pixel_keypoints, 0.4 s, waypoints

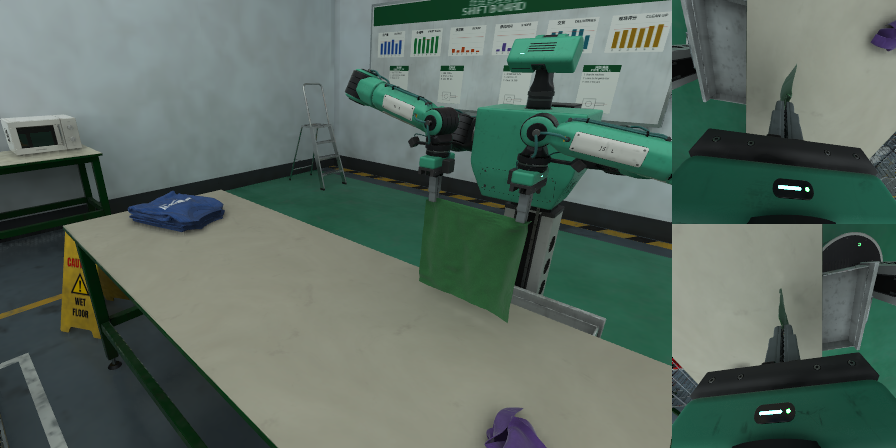R 278 -77 1092, 1 93 38, 70 -27 66, 3. L 454 -17 939, -1 93 38, -69 27 -67, 2. Base. Camera 1459, 0 -93 -37

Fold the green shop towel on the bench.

R601396501595458504597457499 L694416501684489503686487498 B445543501
